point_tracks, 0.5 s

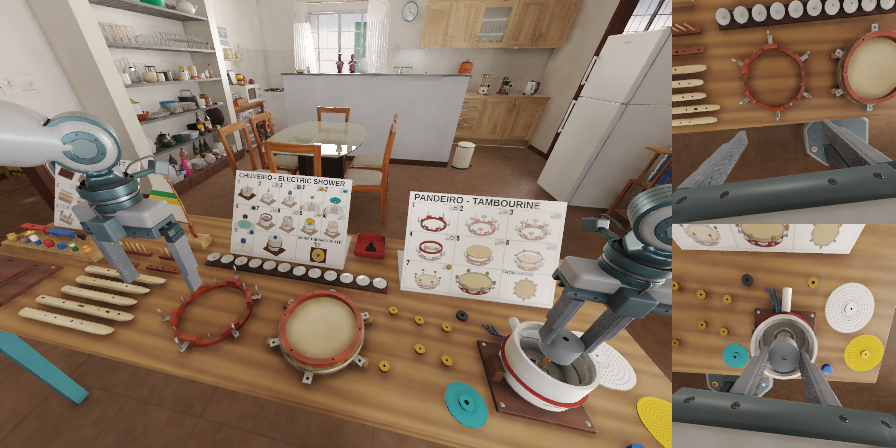R 419 209 439, 0 84 55, 96 15 -24, 51. L -337 106 467, 0 83 55, 99 8 -13, 128. Base. Camera 582, 0 -83 -55
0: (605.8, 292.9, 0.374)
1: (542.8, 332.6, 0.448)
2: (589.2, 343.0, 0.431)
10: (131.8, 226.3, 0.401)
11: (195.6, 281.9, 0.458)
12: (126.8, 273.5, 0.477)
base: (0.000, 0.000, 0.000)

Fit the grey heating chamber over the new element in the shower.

0: (579.4, 322.4, 0.415)
1: (528.5, 354.8, 0.488)
2: (564.3, 363.7, 0.473)
10: (131.8, 226.3, 0.401)
11: (195.7, 281.9, 0.458)
12: (126.9, 273.5, 0.476)
